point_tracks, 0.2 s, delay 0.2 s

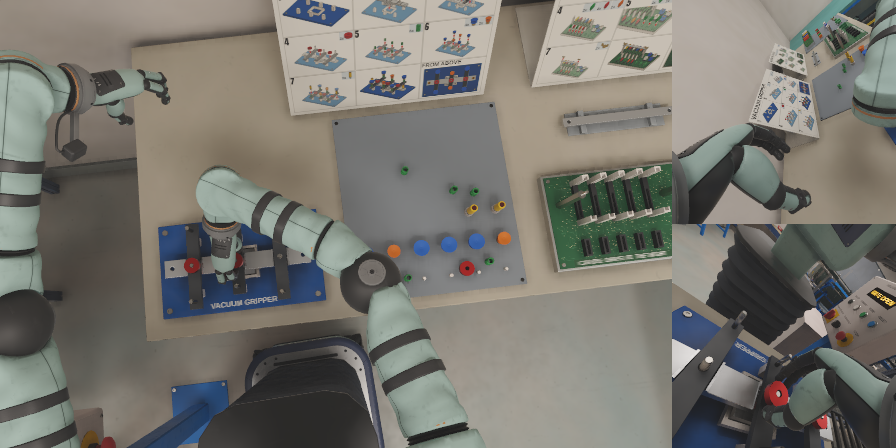R -196 71 982, 0 17 99, -23 96 -16, 31, tips 13 17 104, 20 61 106, 5 61 105. L -297 -181 789, 0 17 99, -79 61 -10, 50, tips 13 -8 105, 20 -71 106, 5 -71 106. Base. Camera 1042, 0 -17 -99
0: (219.5, 252.8, 0.864)
1: (237.1, 247.0, 0.986)
2: (230.2, 272.7, 0.978)
3: (0.013, 0.017, 0.104)
4: (0.020, 0.061, 0.106)
5: (0.005, 0.061, 0.105)
10: (109.6, 71.1, 0.671)
11: (125.1, 120.0, 0.786)
12: (162.3, 93.5, 0.793)
13: (0.013, -0.008, 0.105)
14: (0.020, -0.071, 0.106)
15: (0.005, -0.071, 0.106)
base: (0.000, 0.000, 0.000)

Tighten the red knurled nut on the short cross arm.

0: (220.3, 252.2, 0.864)
1: (237.9, 248.2, 0.986)
2: (231.1, 270.6, 0.979)
3: (0.013, 0.020, 0.104)
4: (0.020, 0.059, 0.105)
5: (0.004, 0.059, 0.105)
10: (109.6, 70.9, 0.671)
11: (125.0, 119.8, 0.786)
12: (162.2, 93.4, 0.793)
14: (0.020, -0.071, 0.105)
